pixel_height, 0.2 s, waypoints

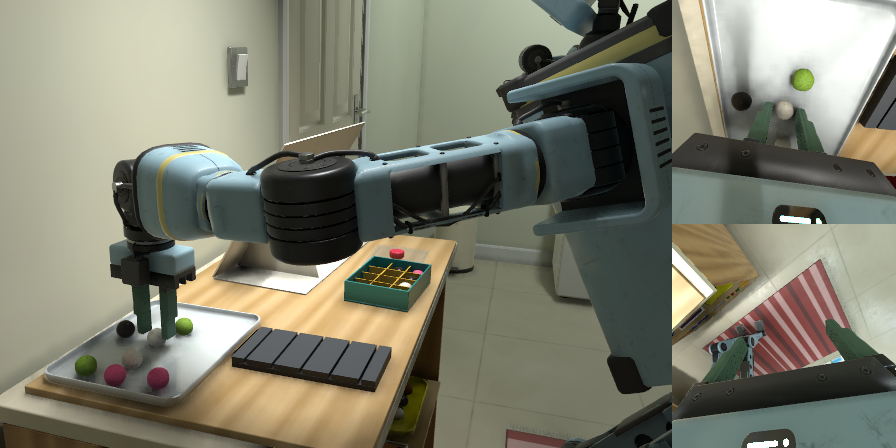R 471 208 1482, 1 100 0, 63 -1 78, 110. L -249 380 796, 0 100 -1, 92 -1 -40, 32. Base. Camera 423, 1 27 96, 100 -2 0

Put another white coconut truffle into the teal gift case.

R525147215 L155326044501500501487 B500500500
